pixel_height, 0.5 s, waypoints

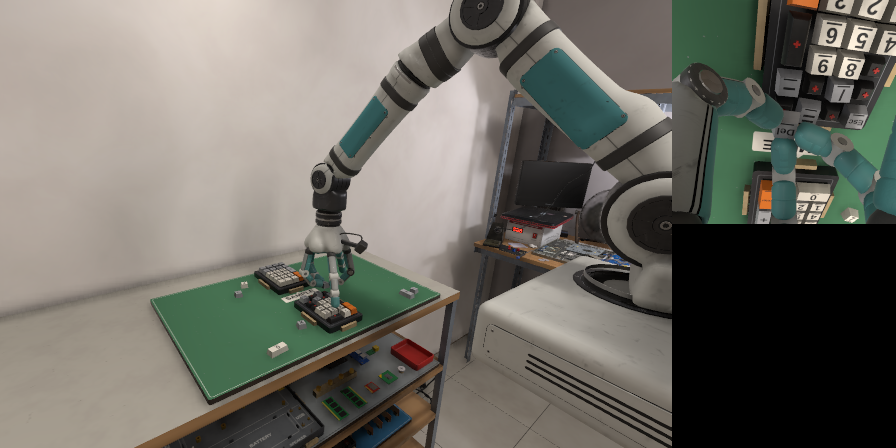R -9 364 743, -1 100 -6, -100 0 10, 14, tips 0 -15 133, 101 -33 138, 9 13 133, -9 12 133, -102 -33 138. Base. Camera 415, 1 27 96, 100 -4 0

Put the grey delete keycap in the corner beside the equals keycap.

R324290037498500500503t500498500i500500500m501501500r499501500l500500500 B500500500
